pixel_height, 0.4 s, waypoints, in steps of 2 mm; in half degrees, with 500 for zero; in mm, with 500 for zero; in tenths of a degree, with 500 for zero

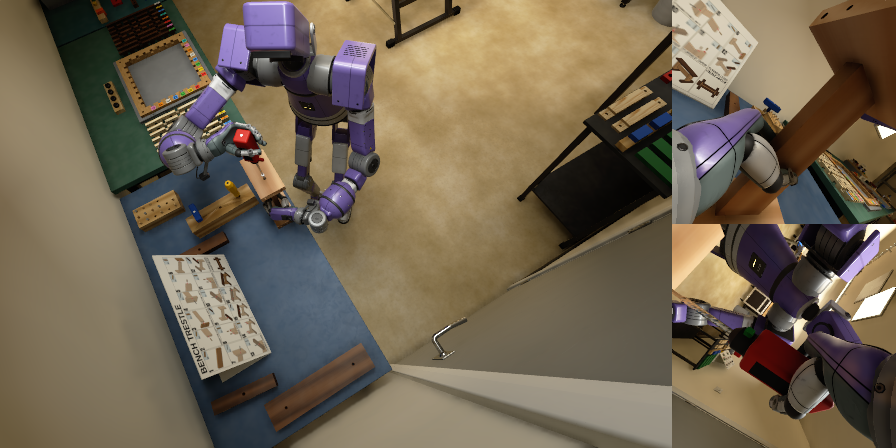R -263 823 565, 97 -1 -26, 26 2 97, 13, tips 17 23 124, 22 55 126, 5 47 122, -12 47 121. L -325 1196 591, -51 16 85, 86 12 49, 13, tips 15 -24 124, 21 -52 126, 4 -51 125, -12 -50 119. Base. Camera 2111, -6 93 36, 100 6 0

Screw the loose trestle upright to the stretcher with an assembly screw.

R259143643500500501487t501521495i498479490m500498499r500498499 L269194456500500500487t503447472i497538476m501509495r501505497
